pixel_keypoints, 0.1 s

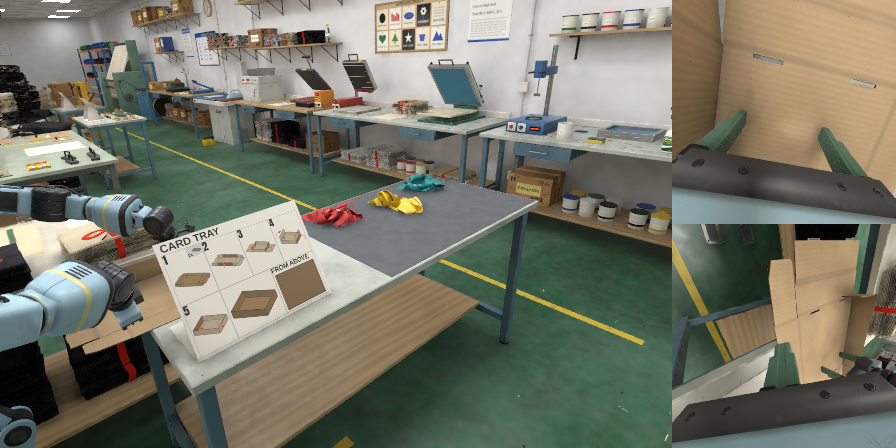R -517 235 1011, -23 55 80, -62 -72 31, 0. L -502 168 1339, 18 85 49, 65 27 -71, 100. Base. Camera 1474, -5 -92 -40

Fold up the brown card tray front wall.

R293630538303660534299651534 L335534504355588506343571501 B500500500
